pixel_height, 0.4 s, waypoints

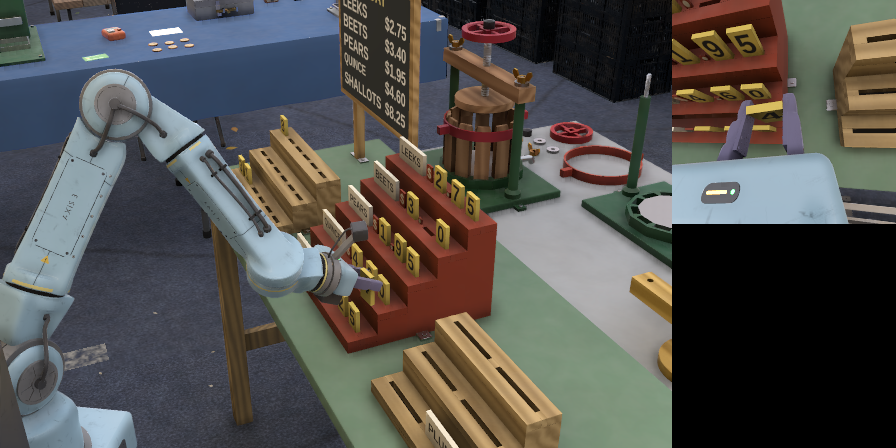R 39 747 1154, 78 47 41, 47 -1 -88, 33. Base. Camera 893, -1 48 88, 100 3 0

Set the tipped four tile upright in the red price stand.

R420209222501511501467 B500500500
